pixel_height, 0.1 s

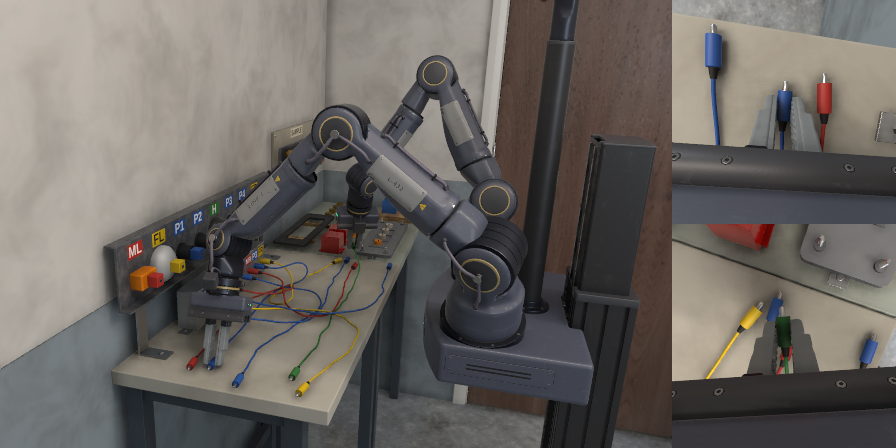R 65 505 1543, -6 91 40, 99 0 15, 12. L -214 556 974, -8 91 -40, -98 0 20, 13. Base. Camera 571, 1 28 96, 100 -3 0

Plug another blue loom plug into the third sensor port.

R347239079500481500488 L213357016500500500488 B500500500
